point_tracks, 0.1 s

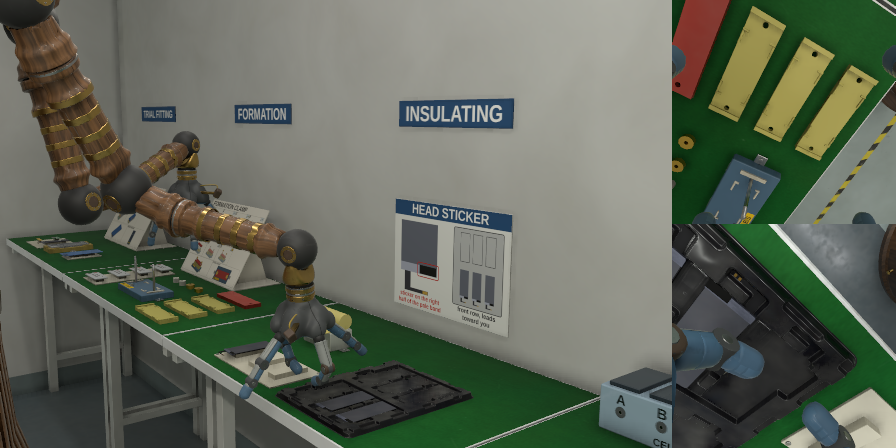R -61 323 1506, 6 97 26, -58 -17 80, 49, tips 0 -34 164, 145 0 158, 0 35 164, -146 0 158. L -445 45 2170, 0 99 15, 34 14 -93, 195, tips 0 110 179, 110 0 179, 0 -110 179, -110 0 179. Camera 591, 0 -99 -15
0: (302.0, 323.9, 1.476)
1: (315.3, 382.9, 1.479)
2: (297.1, 371.5, 1.534)
3: (0.000, -0.034, 0.164)
4: (0.145, 0.000, 0.158)
5: (0.000, 0.035, 0.164)
6: (-0.146, 0.000, 0.158)
10: (186.6, 198.3, 2.152)
11: (193.3, 243.8, 2.070)
12: (182.6, 232.3, 2.270)
13: (0.000, 0.110, 0.179)
14: (0.110, 0.000, 0.179)
15: (0.000, -0.110, 0.179)
16: (-0.110, 0.000, 0.179)

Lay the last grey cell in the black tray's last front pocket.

0: (290.2, 317.8, 1.521)
1: (302.9, 375.3, 1.522)
2: (285.6, 364.6, 1.578)
4: (0.145, 0.000, 0.159)
10: (186.5, 198.3, 2.153)
11: (193.2, 243.9, 2.071)
12: (182.6, 232.4, 2.271)
